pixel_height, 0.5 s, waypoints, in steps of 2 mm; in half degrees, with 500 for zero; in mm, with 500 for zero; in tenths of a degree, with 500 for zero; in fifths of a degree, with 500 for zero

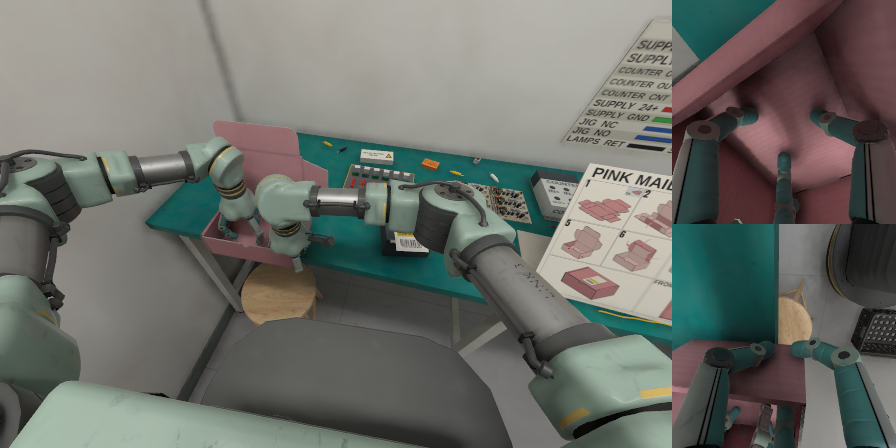R -104 550 361, -2 99 14, -68 9 -73, 28, tips 0 -21 145, 17 7 143, -22 14 145. L -242 558 449, 0 100 -1, 23 1 97, 67, tips 0 41 146, 36 -20 147, -36 -20 147. Base. Head 9 49. Camera 1375, 0 76 65, 100 0 0

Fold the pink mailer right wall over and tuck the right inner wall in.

R296255411501499505483t500514493i485498493m524481485 L250233403501500500506t500501501i503503502m494498502 B500500500
